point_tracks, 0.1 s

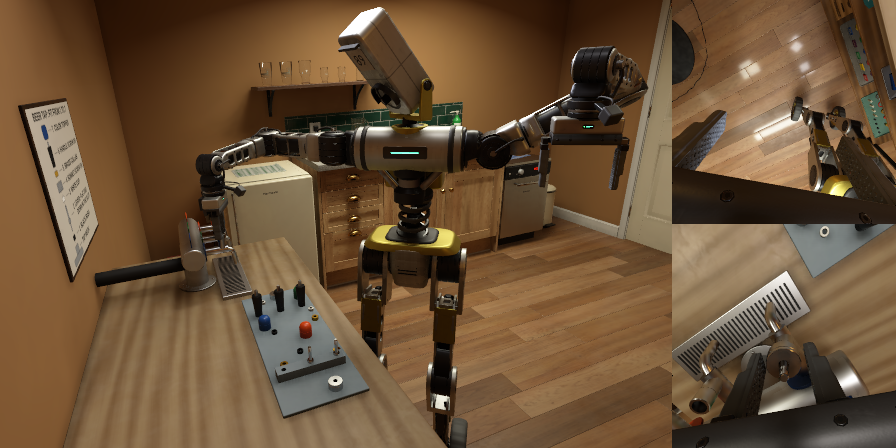R -350 27 1267, 5 94 34, 2 34 -94, 39. L 463 -82 804, 5 94 34, -94 -7 33, 110. Base. Camera 641, -5 -94 -34
0: (213.3, 193.7, 1.226)
1: (221.6, 228.4, 1.295)
2: (216.9, 235.4, 1.239)
10: (585.9, 116.4, 0.763)
11: (538.9, 179.3, 0.825)
12: (615.5, 181.8, 0.782)
base: (0.000, 0.000, 0.000)

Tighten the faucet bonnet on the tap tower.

0: (213.3, 193.7, 1.225)
1: (216.5, 229.1, 1.290)
2: (222.1, 234.7, 1.242)
10: (585.9, 116.5, 0.763)
11: (538.9, 179.4, 0.825)
12: (615.5, 181.9, 0.782)
